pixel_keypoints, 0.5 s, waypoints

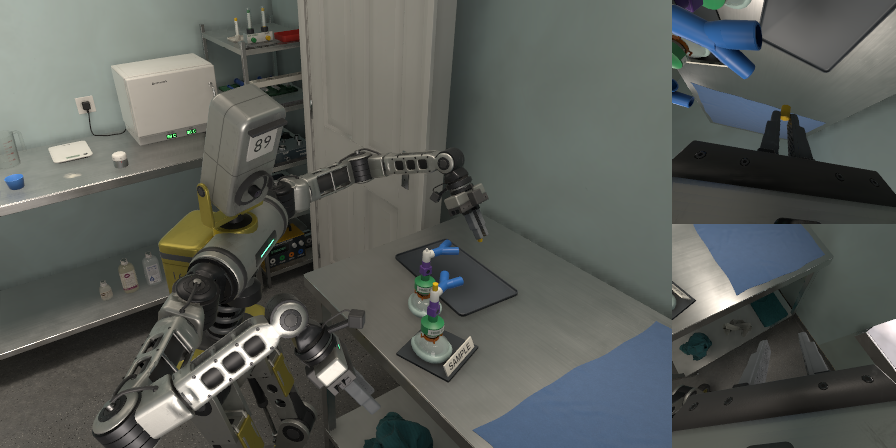R 55 294 925, 65 71 27, 14 24 -96, 40. L 382 24 1438, 40 92 3, 76 -35 55, 12. Base. Camera 981, -3 -86 -51

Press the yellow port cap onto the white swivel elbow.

R486688500 L582440477600503471595507477
